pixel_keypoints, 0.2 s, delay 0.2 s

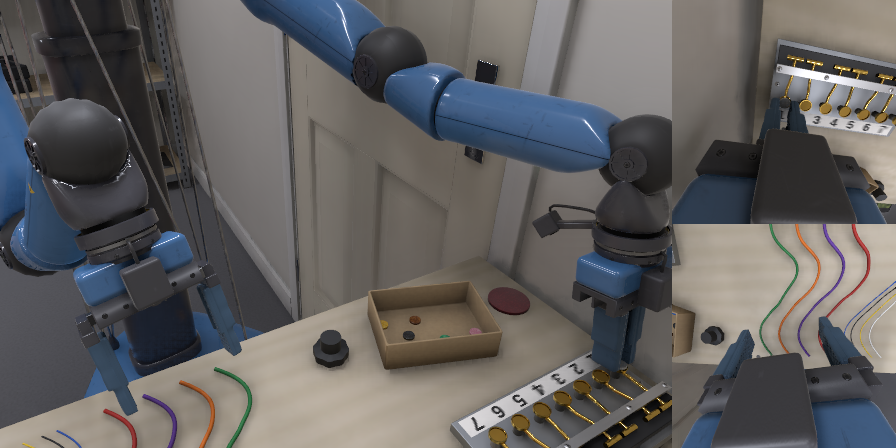R -149 137 470, 31 92 23, -80 39 -47, 94. L 308 142 545, 9 93 37, -88 24 -41, 14. Camera 443, 0 -86 -52

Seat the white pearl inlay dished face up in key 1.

L787543502761698499785679504
